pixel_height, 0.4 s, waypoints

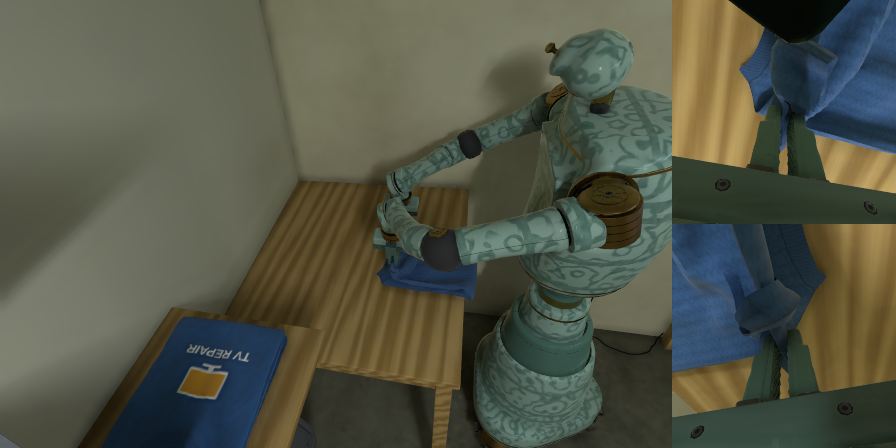R 111 951 1099, 2 98 21, -96 -4 26, 8. L 64 950 921, -2 99 11, 97 4 -25, 8. Base. Camera 1042, -8 64 76, 99 12 0

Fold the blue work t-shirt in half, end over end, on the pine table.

R407216120501500499499 L399253121499500499499 B500500500
